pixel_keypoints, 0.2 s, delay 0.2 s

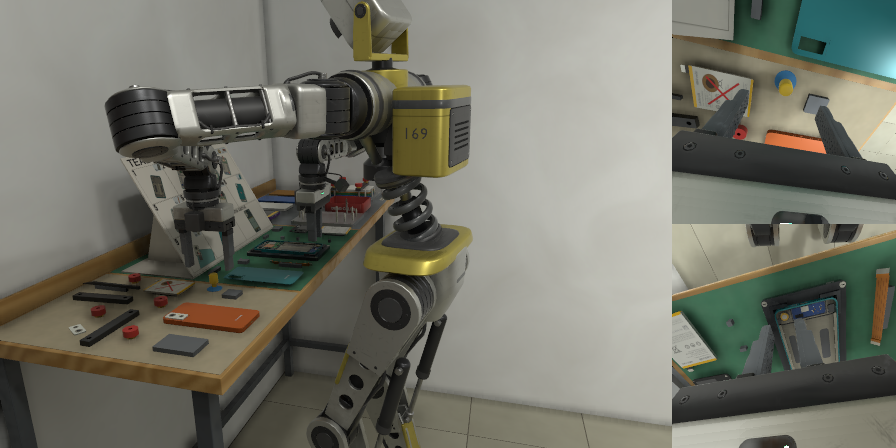R -53 26 1299, 3 96 27, -32 26 -91, 26. L -259 78 1054, 4 96 26, 95 5 -30, 80. Base. Camera 410, -3 -96 -27

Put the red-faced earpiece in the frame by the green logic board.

R472420562479484557468489563 L367470500 B500500500
